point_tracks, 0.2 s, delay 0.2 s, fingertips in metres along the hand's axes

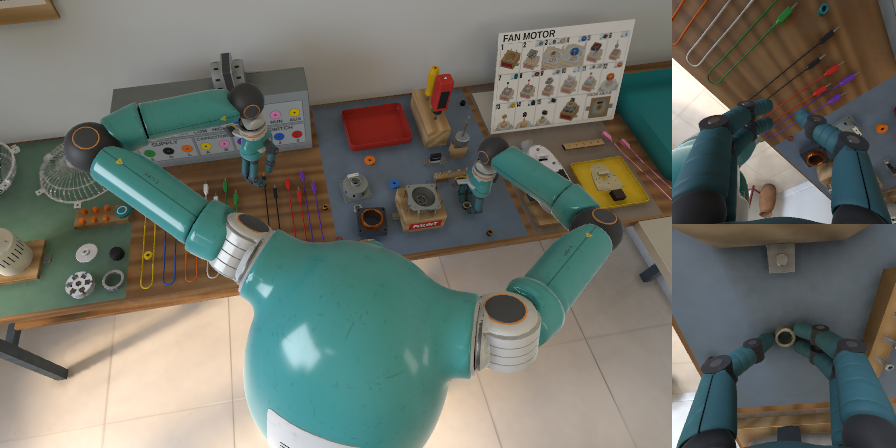R 380 -59 1260, 0 50 87, -16 -86 49, 21, tips 0 -20 146, 12 19 147, -12 18 147. L -180 -125 1093, 1 53 85, 52 -72 45, 24, tips 0 21 145, 12 -20 146, -12 -20 147. Base. Camera 1068, -1 -52 -85
0: (479.2, 178.1, 1.156)
1: (469.6, 208.6, 1.250)
2: (465.2, 196.6, 1.270)
3 thumb: (0.000, -0.020, 0.146)
4 index: (0.012, 0.019, 0.147)
5 middle: (-0.012, 0.018, 0.147)
10: (254.8, 139.1, 0.991)
11: (267.9, 166.8, 1.103)
12: (257.5, 178.7, 1.083)
13 thumb: (0.000, 0.021, 0.145)
14 index: (0.012, -0.020, 0.146)
15 middle: (-0.012, -0.020, 0.147)
base: (0.000, 0.000, 0.000)

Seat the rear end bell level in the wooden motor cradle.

0: (478.9, 178.6, 1.158)
1: (468.8, 207.5, 1.255)
2: (465.5, 198.6, 1.270)
3 thumb: (0.000, -0.014, 0.146)
4 index: (0.012, 0.013, 0.147)
5 middle: (-0.012, 0.013, 0.147)
10: (254.9, 139.2, 0.991)
11: (267.9, 166.9, 1.103)
12: (257.5, 178.7, 1.083)
14 index: (0.012, -0.020, 0.147)
